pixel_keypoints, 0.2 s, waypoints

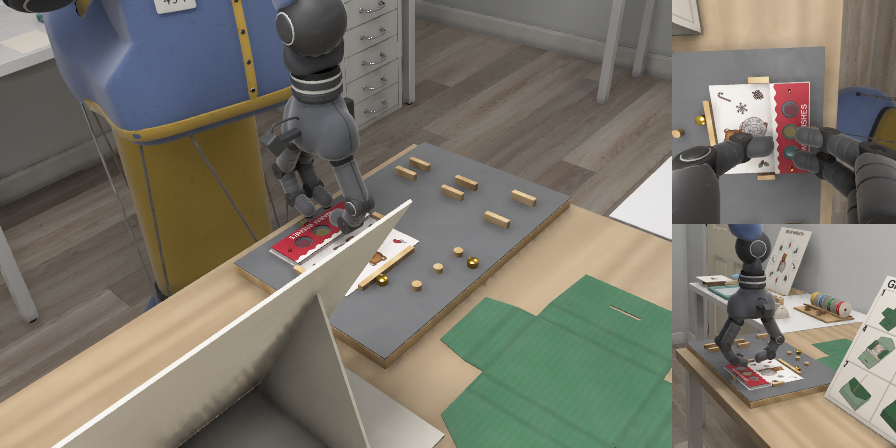R -11 -10 916, 6 81 59, -65 -42 64, 22, tips 0 -23 159, 15 22 160, -15 22 160. Base. Camera 579, -7 -81 -59

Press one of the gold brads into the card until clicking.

R510374482521506483510484485t500501499i500498499m500498499 B500500500
